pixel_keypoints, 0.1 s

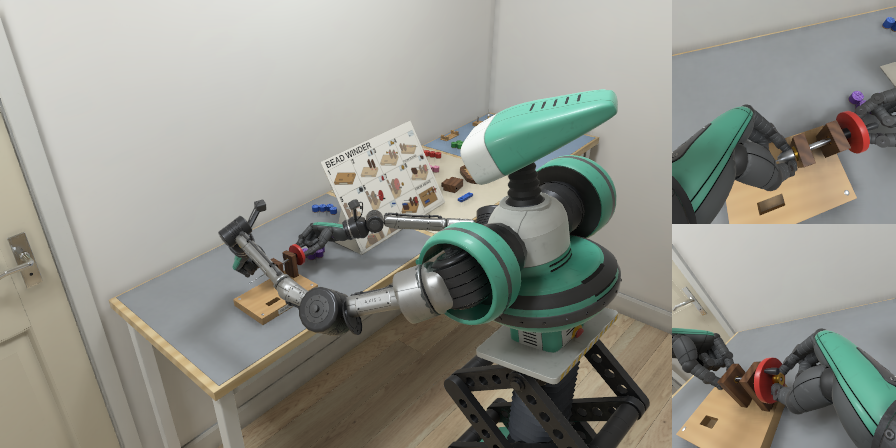R -95 78 1683, -65 71 -26, -69 -43 58, 3, tips 15 34 124, 15 62 125, 7 43 68, -10 40 59, -21 40 54. L -180 124 1612, 62 61 50, 63 0 -78, 3, tips 16 -34 124, 16 -58 126, 7 -45 63, -10 -43 55, -22 -42 51. Base. Camera 1773, -6 -87 -50

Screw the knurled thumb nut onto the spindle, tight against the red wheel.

R487492510467540501464540500t501511496i501491497m500500497r500501498l500501498 L402528501434567502432566499t500479492i504522491m500500500r500500500l500500500 B500500500
